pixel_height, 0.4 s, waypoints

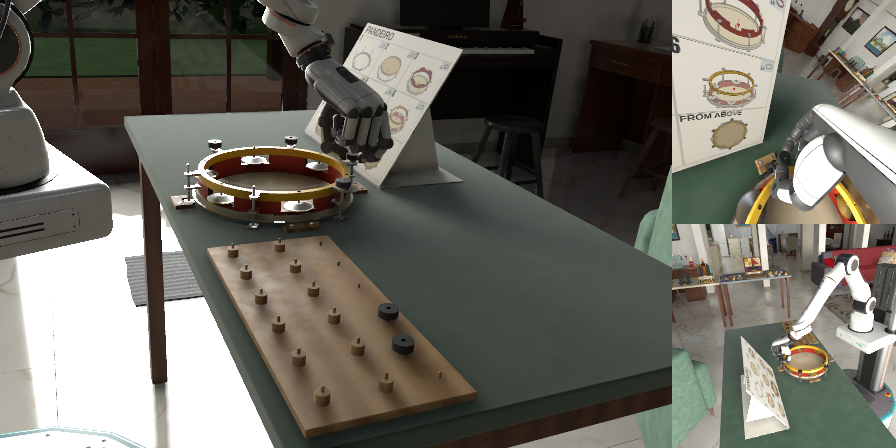R 54 370 1204, 1 100 1, 87 0 -49, 8, tips 23 44 154, 25 84 156, 9 61 96, -14 58 85, -30 57 77. Base. Camera 426, 2 38 92, 100 -6 0

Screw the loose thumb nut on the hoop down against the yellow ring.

R351161056499595501492t502509497i501494497m500501495r499501495l500502496 B500500500
